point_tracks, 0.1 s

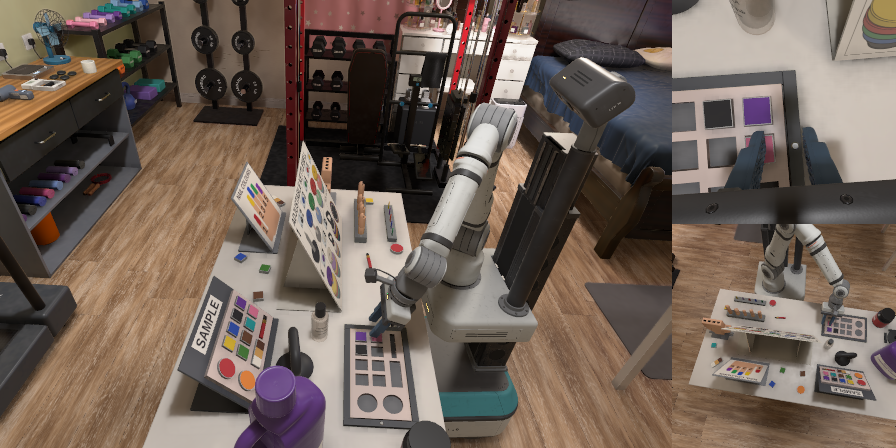R 93 242 992, -41 69 60, 3 -65 76, 34. Camera 1607, 5 -80 -59
0: (399.2, 294.9, 0.920)
1: (374.3, 333.5, 0.971)
2: (373.4, 314.8, 1.012)

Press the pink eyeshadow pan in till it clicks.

0: (398.4, 297.9, 0.922)
1: (373.9, 335.7, 0.976)
2: (373.1, 316.4, 1.017)
